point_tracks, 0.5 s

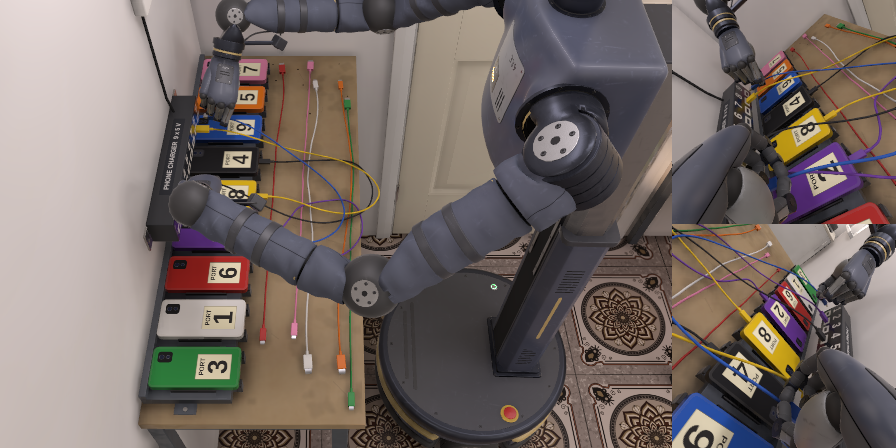R -245 -226 1420, -27 56 79, -1 81 -58, 0, tips 17 40 107, 19 53 108, 7 45 62, -10 43 55, -22 42 50. L -234 -14 1254, -8 54 84, 7 84 -54, 0, tips 18 -41 106, 19 -53 107, 6 -45 63, -10 -43 56, -22 -42 51. Base. Camera 1144, 0 -58 -82
0: (229.6, 78.5, 1.326)
1: (222.3, 115.6, 1.426)
2: (221.3, 122.3, 1.414)
3: (0.017, 0.040, 0.107)
4: (0.019, 0.053, 0.108)
5: (0.007, 0.045, 0.062)
6: (-0.010, 0.043, 0.055)
7: (-0.022, 0.042, 0.050)
10: (207.1, 177.9, 1.153)
11: (212.5, 219.9, 1.248)
12: (212.8, 211.1, 1.259)
13: (0.018, -0.041, 0.106)
14: (0.019, -0.053, 0.107)
15: (0.006, -0.045, 0.063)
16: (-0.010, -0.043, 0.056)
17: (-0.022, -0.042, 0.051)
base: (0.000, 0.000, 0.000)

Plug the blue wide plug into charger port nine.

0: (229.3, 78.8, 1.326)
1: (221.6, 115.9, 1.426)
2: (220.6, 122.5, 1.414)
3: (0.019, 0.052, 0.100)
4: (0.021, 0.043, 0.102)
5: (0.007, 0.046, 0.063)
6: (-0.010, 0.043, 0.056)
7: (-0.021, 0.042, 0.051)
10: (206.5, 178.0, 1.153)
11: (211.8, 219.9, 1.248)
12: (212.0, 211.1, 1.259)
13: (0.021, -0.061, 0.091)
14: (0.024, -0.035, 0.094)
15: (0.006, -0.044, 0.064)
16: (-0.011, -0.043, 0.056)
17: (-0.022, -0.041, 0.051)
